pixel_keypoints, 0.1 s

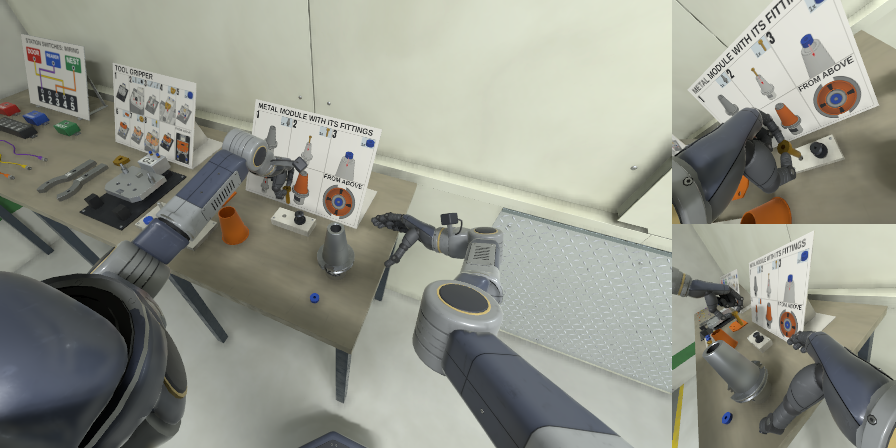R 112 44 743, -84 44 32, -13 -74 66, 96, tips 15 -21 118, 21 115 119, 4 116 120, -13 116 116, -28 113 96. L -137 -89 813, 0 66 75, -24 72 -64, 9, tips 17 -30 106, 18 -63 108, 6 -45 62, -10 -43 56, -22 -42 50. Base. Head 23 48. Camera 699, 0 -67 -75

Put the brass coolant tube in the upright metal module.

R588493500t500499500i500500500m500500500r500499500l500500500 L452390433457452443458444438t500496498i501507497m500501501r500500500l500500500 B500500500
